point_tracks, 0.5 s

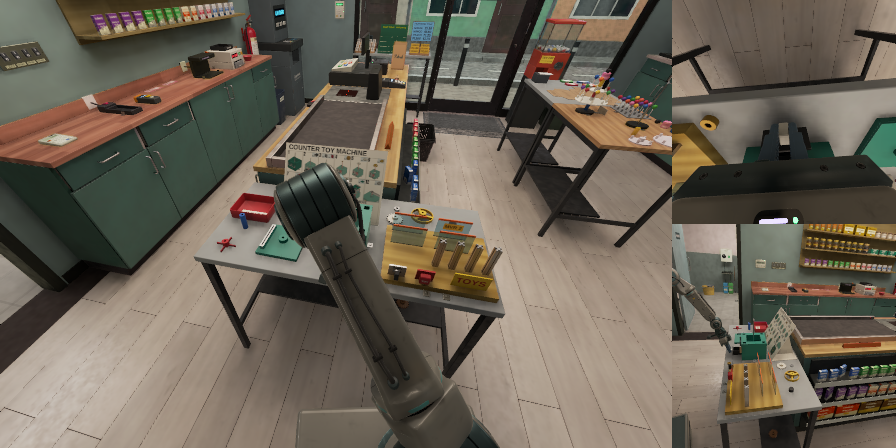R 3 149 918, 8 48 87, -98 -14 17, 13. Base. Head -1 41. Camera 734, 0 -75 -66
0: (332.7, 253.2, 0.813)
1: (340.5, 267.6, 0.915)
2: (331.1, 266.0, 0.921)
base: (0.000, 0.000, 0.000)
head: (-0.025, 0.724)

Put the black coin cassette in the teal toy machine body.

0: (336.3, 241.3, 0.852)
1: (341.6, 256.1, 0.955)
2: (336.1, 255.2, 0.958)
head: (-0.028, 0.725)
